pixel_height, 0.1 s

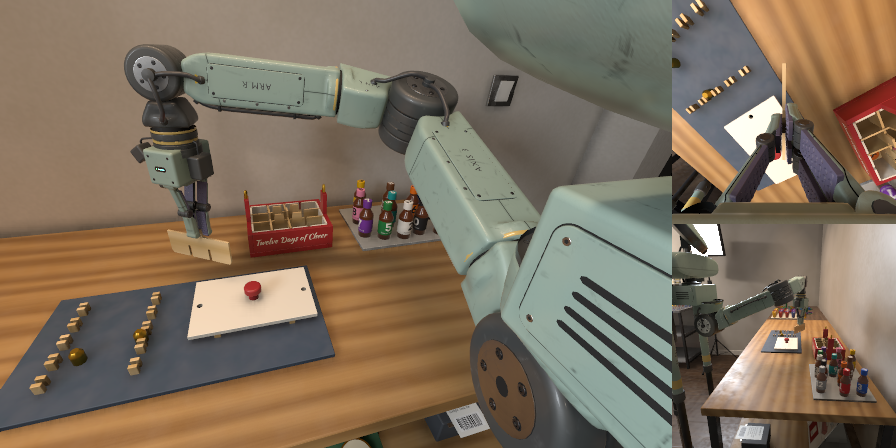R -240 283 469, -1 100 0, 29 0 96, 3. Base. Camera 418, 2 50 87, 100 -3 0

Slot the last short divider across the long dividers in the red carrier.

R222216143501519499497 B500500500
